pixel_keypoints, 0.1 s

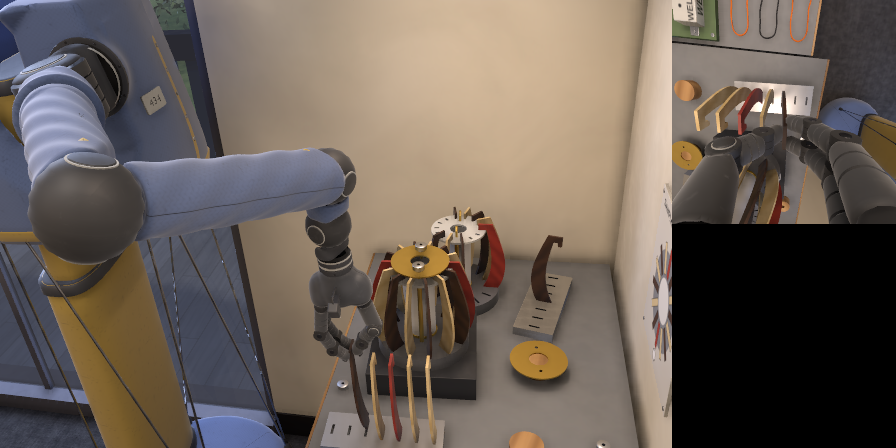R 29 224 1272, 15 85 50, -97 3 24, 0, tips 0 -10 176, 15 10 178, -15 10 177. Base. Camera 1071, -10 -86 -51

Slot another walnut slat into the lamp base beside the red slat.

R505593494t500529484i500478489m500479489 B500500500
